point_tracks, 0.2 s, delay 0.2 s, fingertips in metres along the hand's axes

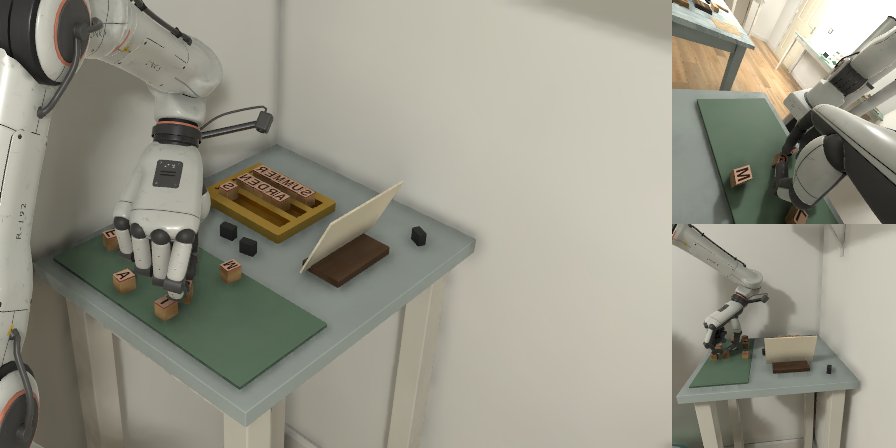R -208 87 1188, -6 87 50, -7 49 -87, 6, tips 24 46 155, 25 85 157, 9 61 96, -14 57 86, -30 57 77. Camera 769, 6 -83 -55
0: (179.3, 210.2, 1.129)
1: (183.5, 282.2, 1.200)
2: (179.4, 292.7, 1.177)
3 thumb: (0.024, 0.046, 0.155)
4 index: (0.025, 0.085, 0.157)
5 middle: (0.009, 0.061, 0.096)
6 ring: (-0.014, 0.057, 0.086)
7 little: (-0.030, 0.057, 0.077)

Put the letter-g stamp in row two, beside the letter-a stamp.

0: (179.8, 194.2, 1.116)
1: (183.6, 269.1, 1.184)
2: (180.5, 277.2, 1.167)
3 thumb: (0.025, 0.051, 0.153)
4 index: (0.026, 0.080, 0.155)
5 middle: (0.009, 0.061, 0.091)
6 ring: (-0.014, 0.058, 0.081)
7 little: (-0.030, 0.059, 0.073)
